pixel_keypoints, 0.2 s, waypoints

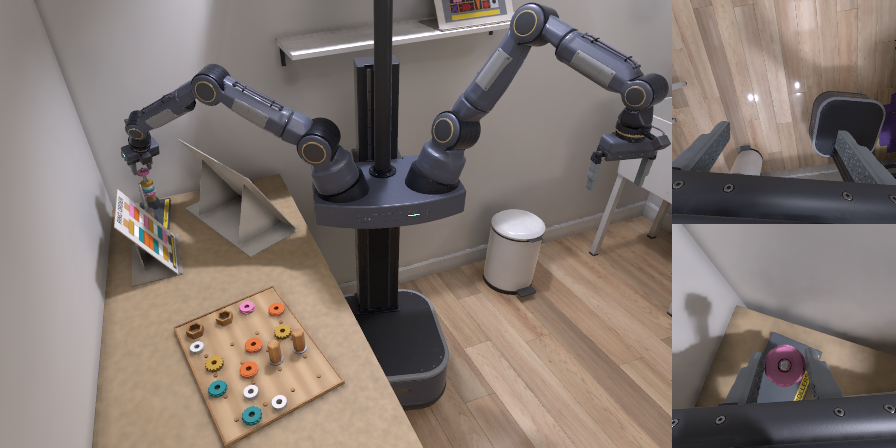R -677 -194 1658, -29 51 81, 74 -42 53, 43. L 674 -101 1150, 5 82 57, -100 9 -4, 110. Base. Camera 1730, -5 -82 -57

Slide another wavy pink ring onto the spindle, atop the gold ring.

R307393509302429510316421507 L791368500 B500500500
